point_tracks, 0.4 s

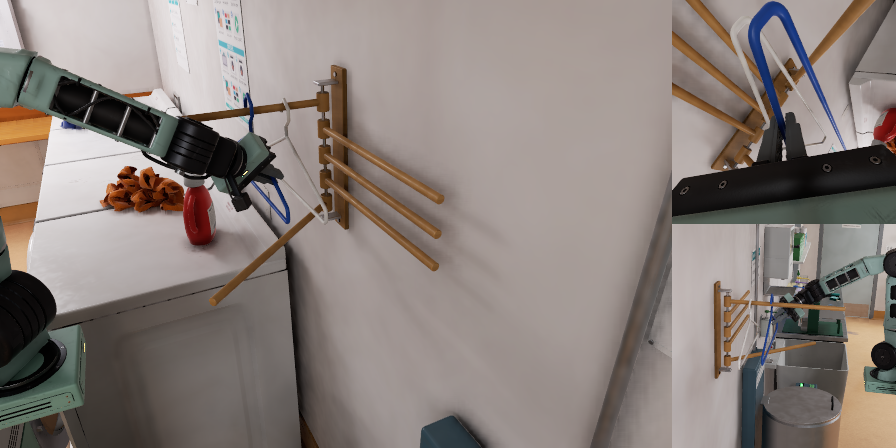R -120 -93 980, 48 13 87, -72 62 31, 6. Camera 1815, -2 -89 -45
0: (232.6, 160.7, 0.877)
1: (277.9, 171.0, 0.976)
2: (268.6, 179.9, 0.984)

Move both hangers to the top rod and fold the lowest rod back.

0: (233.6, 171.3, 0.890)
1: (277.0, 181.4, 0.991)
2: (270.0, 188.0, 0.997)
